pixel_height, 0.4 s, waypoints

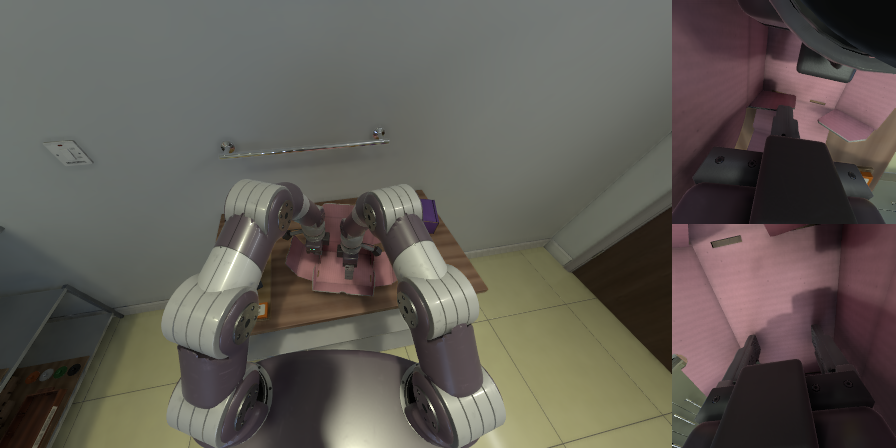R 49 740 451, 0 100 0, 8 0 100, 75. L -65 681 479, 2 99 15, -9 15 -98, 0. Base. Head 0 48. Camera 754, 0 74 67, 100 0 0

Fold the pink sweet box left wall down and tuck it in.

R352262053500501500456 L317251069499500500500 B500500500
